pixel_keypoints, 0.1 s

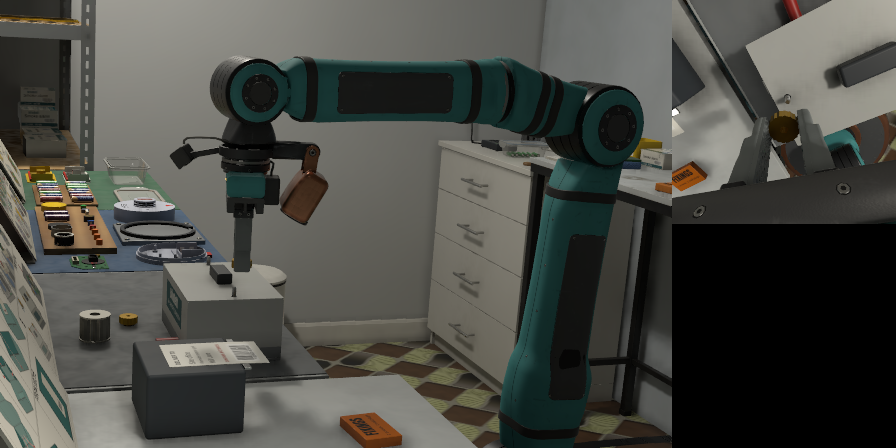R -125 47 1353, -6 98 20, -11 -21 97, 26. Base. Camera 465, 6 -98 -20

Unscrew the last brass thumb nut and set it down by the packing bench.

R442411480435552484441542477 B500500500
